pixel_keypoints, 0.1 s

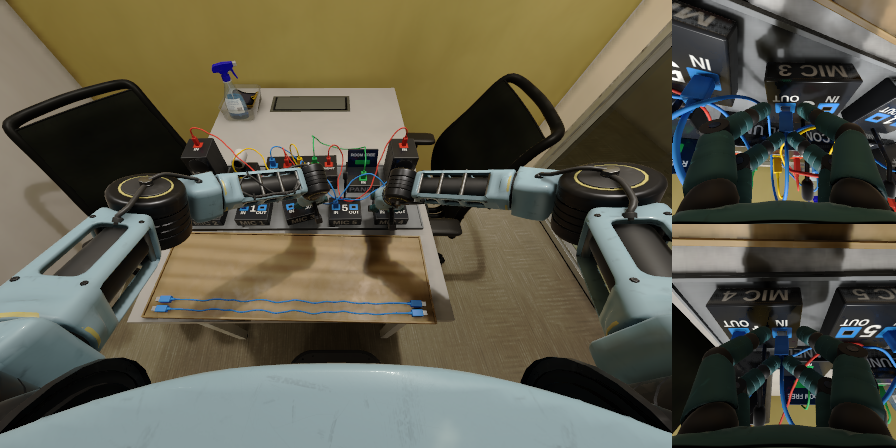R 151 -62 754, 1 10 99, -100 1 1, 26, tips 19 -21 131, 19 21 131, -19 6 129, -19 -12 130. L -88 -80 766, -16 9 98, -95 26 -18, 26, tips 19 21 131, 19 -21 131, -19 -6 129, -19 11 130. Base. Head 0 57. Camera 688, 0 -54 -84

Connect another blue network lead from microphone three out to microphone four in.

R554458504551471503540471503i500500500m500479487r500518491 L474451504467464504478460502i500500500m500522487r500482491 B500500500
